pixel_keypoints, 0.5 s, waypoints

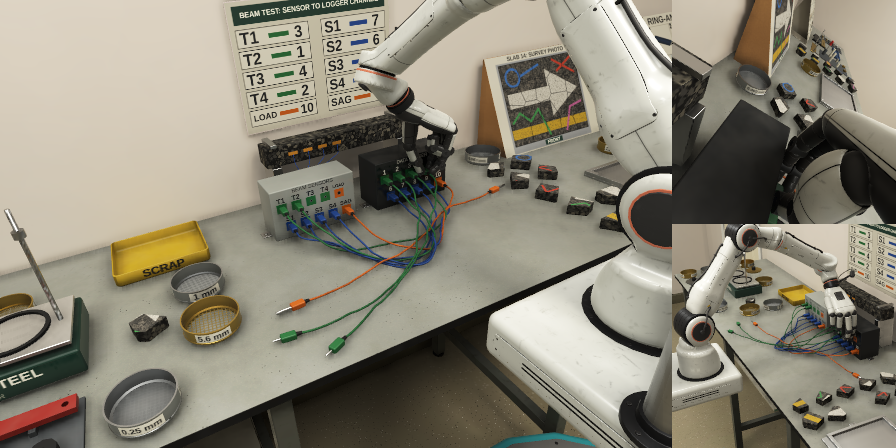R 224 -141 1127, 7 85 52, 94 -24 26, 6, tips 22 53 175, 33 82 179, 9 80 178, -14 60 80, -31 60 72. Base. Camera 539, -9 -87 -49

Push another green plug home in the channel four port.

R590345500581416499596412503t499492501i500505499m501508499r500497509l502496511 B500500500
